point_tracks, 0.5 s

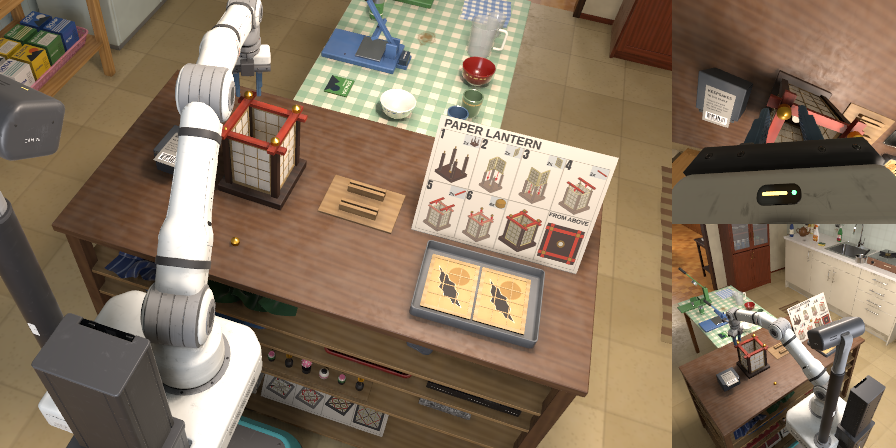R -220 -335 1645, -6 64 76, 99 -6 13, 41. Base. Camera 1282, 6 -64 -76
0: (245.4, 49.2, 1.554)
1: (235.2, 90.0, 1.641)
2: (259.5, 89.3, 1.649)
base: (0.000, 0.000, 0.000)

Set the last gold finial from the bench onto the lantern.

0: (240.7, 48.7, 1.475)
1: (231.7, 95.0, 1.555)
2: (254.2, 87.3, 1.579)
